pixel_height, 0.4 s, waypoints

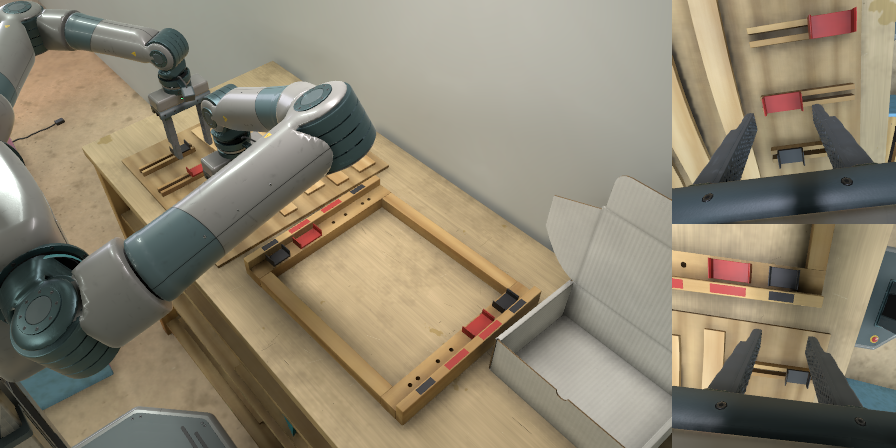R -227 910 931, 1 100 0, -77 0 -64, 56. L -390 935 1190, 0 100 0, -77 0 -63, 71. Base. Camera 1033, -3 72 70, 100 5 0

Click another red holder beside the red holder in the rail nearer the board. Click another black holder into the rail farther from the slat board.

R207200112501498500500 L192145098 B499500500
